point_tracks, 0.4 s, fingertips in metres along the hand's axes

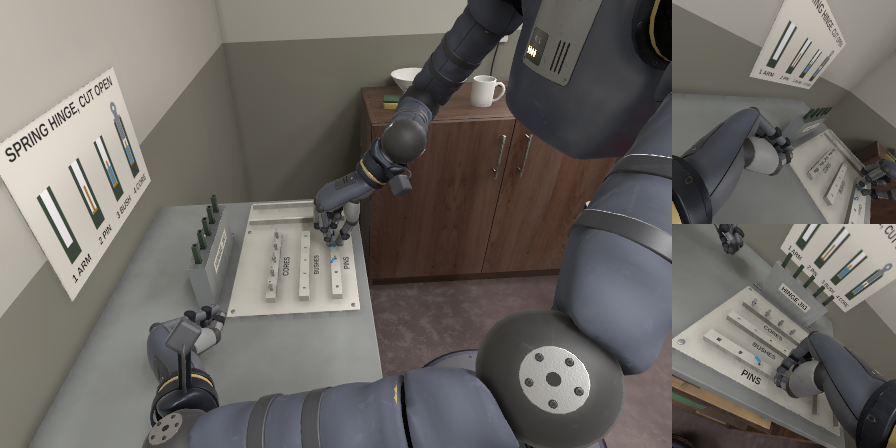R -3 29 774, -6 82 58, -100 -2 -7, 0, tips 15 38 124, 16 54 126, 6 44 72, -10 40 64, -21 39 59. L -170 127 576, 32 -24 91, 94 17 -29, 0, tips 14 -39 123, 21 -48 125, 4 -49 125, -12 -51 122, -28 -53 110. Base. Camera 499, -3 -81 -58
0: (337.1, 182.8, 0.705)
1: (338.7, 238.9, 0.775)
2: (328.0, 238.7, 0.773)
3 thumb: (0.015, 0.038, 0.124)
4 index: (0.016, 0.054, 0.126)
5 middle: (0.006, 0.044, 0.072)
6 ring: (-0.010, 0.040, 0.064)
7 little: (-0.021, 0.039, 0.059)
10: (149.1, 361.6, 0.466)
11: (218.6, 315.8, 0.573)
12: (206.2, 312.5, 0.579)
13 thumb: (0.014, -0.039, 0.123)
14 index: (0.021, -0.048, 0.125)
15 middle: (0.004, -0.049, 0.125)
16 ring: (-0.012, -0.051, 0.122)
17 little: (-0.028, -0.053, 0.110)
base: (0.000, 0.000, 0.000)

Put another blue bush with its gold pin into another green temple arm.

0: (329.3, 174.5, 0.695)
1: (331.7, 232.1, 0.765)
2: (320.8, 231.9, 0.763)
3 thumb: (0.015, 0.040, 0.124)
4 index: (0.017, 0.051, 0.125)
5 middle: (0.006, 0.044, 0.073)
10: (149.2, 361.6, 0.466)
11: (218.7, 315.8, 0.573)
12: (206.3, 312.5, 0.579)
13 thumb: (0.014, -0.042, 0.123)
14 index: (0.022, -0.050, 0.125)
15 middle: (0.004, -0.049, 0.124)
17 little: (-0.027, -0.054, 0.110)
